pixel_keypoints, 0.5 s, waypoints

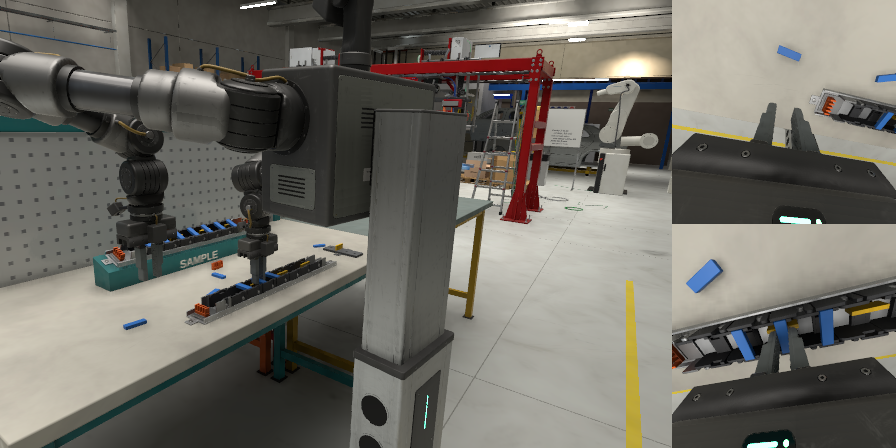R -216 152 1181, -4 97 23, 56 -17 81, 14. L -403 106 917, -4 97 23, 56 -17 81, 22. Base. Camera 476, 4 -97 -23

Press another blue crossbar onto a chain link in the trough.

R422517500420580505424577495 L311491500 B500500500
